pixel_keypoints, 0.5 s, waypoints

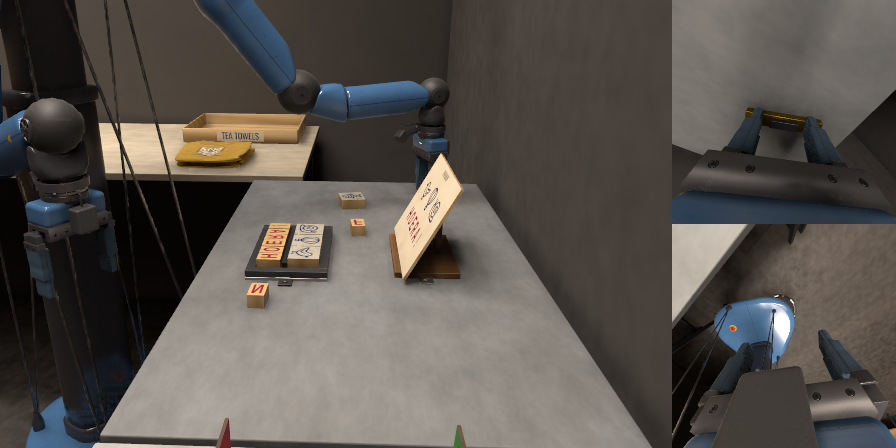R -385 76 854, -1 94 35, -52 30 -80, 94. L 228 -97 1423, -1 94 35, -31 -34 89, 57. Base. Camera 439, 1 -94 -35

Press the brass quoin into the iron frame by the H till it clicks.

R231461500 L593370500586436491594444510 B500500500
